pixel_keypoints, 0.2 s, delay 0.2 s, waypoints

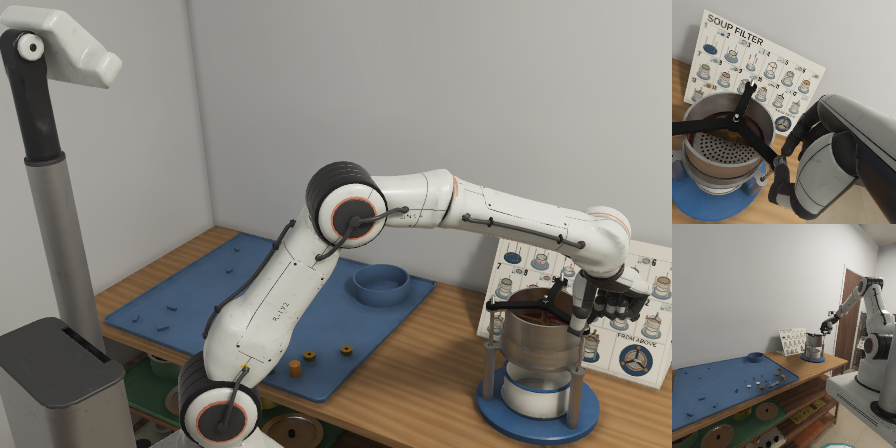R 462 191 1394, -9 85 52, 70 -32 64, 4, tips 24 47 155, 26 83 157, 9 62 96, -14 58 85, -30 57 77. Base. Camera 1036, -4 -90 -42

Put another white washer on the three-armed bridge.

R764573500742658497752646503t500492500i499512500m500500503r500501505l500499503 B500499500
